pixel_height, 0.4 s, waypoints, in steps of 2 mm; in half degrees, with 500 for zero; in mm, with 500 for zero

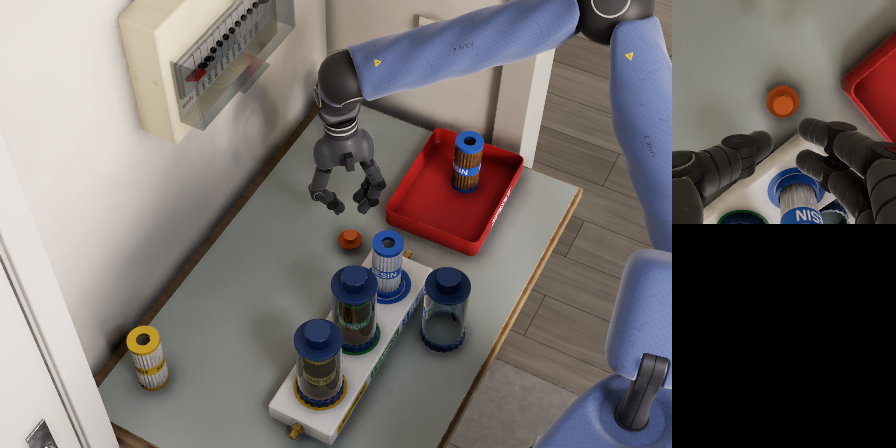R 4 1479 1266, 7 99 -9, 96 -5 26, 20, tips 0 -21 175, 15 21 177, -15 22 177. Camera 2472, -1 77 63, 100 1 0

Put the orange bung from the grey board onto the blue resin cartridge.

R348222465512474504506t500496501i500502501m500502501
